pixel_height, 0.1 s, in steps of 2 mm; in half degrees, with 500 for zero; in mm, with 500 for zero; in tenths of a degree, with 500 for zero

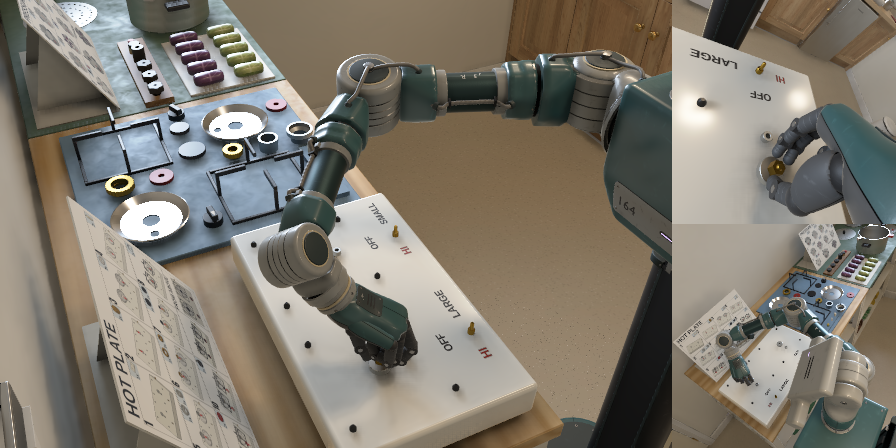R 47 803 662, 1 100 0, 99 -1 -11, 19, tips 15 31 123, 23 64 125, 6 64 124, -10 41 65, -21 39 59. Base. Camera 1767, -1 65 76, 100 2 0

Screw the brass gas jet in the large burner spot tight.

R378354481501455501503t500497501i500500500m500501501r500500501l500500501 B500500500
